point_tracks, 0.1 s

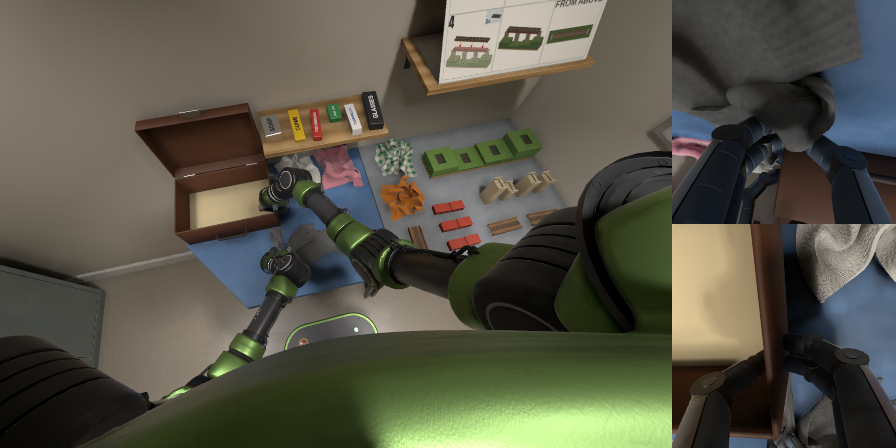R -215 -54 987, -14 25 96, 96 -19 19, 0, tips 0 -10 142, 12 5 142, -12 5 142. L -185 88 958, 0 -22 98, -98 18 4, 0, tips 0 10 147, 12 -2 147, -12 1 144. Base. Camera 939, 0 -41 -91
0: (272.3, 196.5, 0.872)
1: (272.1, 208.5, 0.985)
2: (277.7, 207.5, 0.989)
3: (0.000, -0.010, 0.142)
4: (0.012, 0.005, 0.142)
5: (-0.012, 0.005, 0.142)
10: (274.4, 260.8, 0.841)
11: (279.0, 249.0, 0.959)
12: (284.6, 248.0, 0.958)
13: (0.000, 0.010, 0.147)
14: (0.012, -0.002, 0.147)
15: (-0.012, 0.001, 0.144)
base: (0.000, 0.000, 0.000)

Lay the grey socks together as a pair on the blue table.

0: (274.0, 198.0, 0.882)
1: (273.9, 209.9, 0.995)
2: (279.4, 208.9, 0.999)
3: (0.000, 0.012, 0.131)
4: (0.012, -0.008, 0.137)
5: (-0.012, -0.007, 0.137)
10: (274.4, 265.3, 0.836)
11: (279.0, 253.6, 0.954)
12: (284.7, 252.6, 0.953)
13: (0.000, -0.022, 0.126)
14: (0.012, 0.018, 0.134)
15: (-0.012, 0.018, 0.134)
